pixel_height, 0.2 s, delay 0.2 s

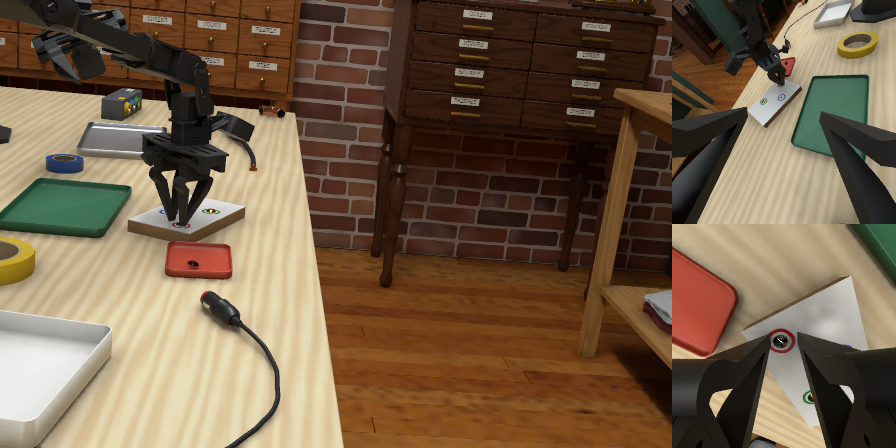R -181 389 1242, 2 100 0, -70 1 71, 24. L -350 232 1446, 51 49 -71, -85 39 -34, 66. Camera 422, 3 29 96, 99 -10 0

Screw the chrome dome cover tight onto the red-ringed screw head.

R178213033499409501499 L098070190
